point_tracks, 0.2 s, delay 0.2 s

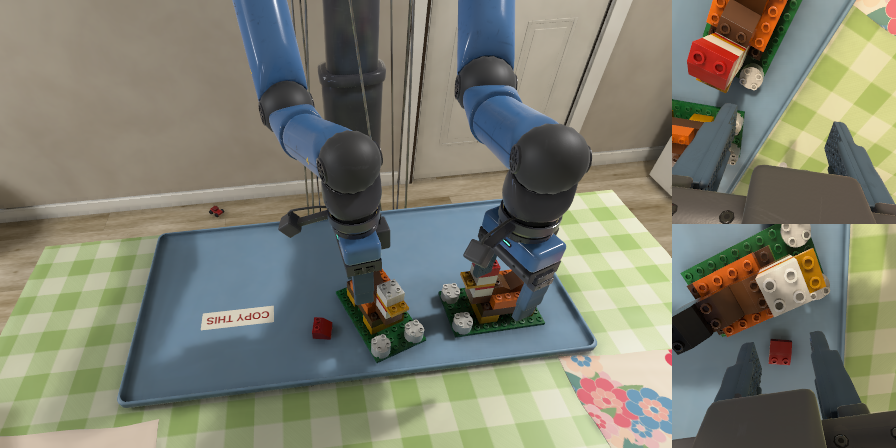R 36 91 676, 9 74 67, 20 64 -74, 42. L 238 92 626, 4 72 69, 43 61 -67, 74. Base. Camera 674, -4 -72 -69
0: (353.8, 224.6, 0.596)
1: (353.9, 267.6, 0.699)
2: (363.5, 297.7, 0.653)
10: (523.5, 226.9, 0.543)
11: (525.4, 312.0, 0.594)
12: (480.3, 264.9, 0.657)
base: (0.000, 0.000, 0.000)

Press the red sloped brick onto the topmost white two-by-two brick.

0: (311.9, 254.3, 0.634)
1: (326.0, 287.8, 0.739)
2: (322.3, 321.4, 0.691)
10: (523.2, 227.2, 0.543)
11: (525.2, 312.3, 0.594)
12: (480.1, 265.1, 0.657)
